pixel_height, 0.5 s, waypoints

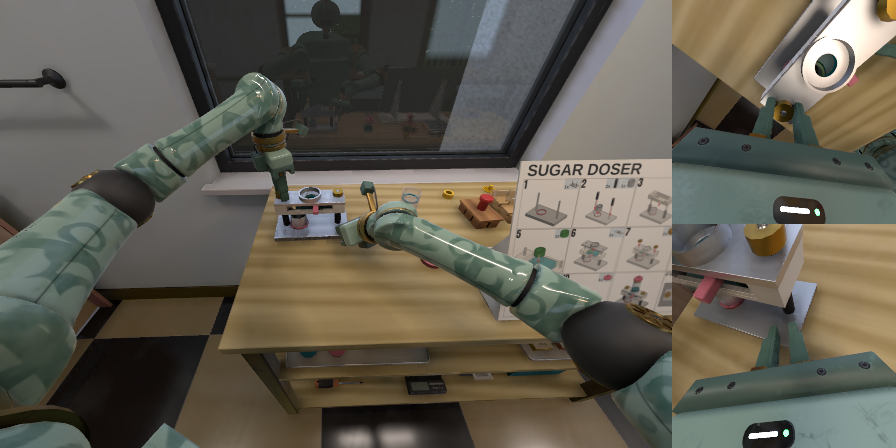R 19 405 437, -44 62 65, 84 2 54, 14. L -137 318 474, 2 100 1, 53 -1 -84, 25. Base. Camera 437, 0 67 75, 100 0 0

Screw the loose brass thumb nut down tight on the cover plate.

R342228028499500500500 L280192118501566500475 B500500500
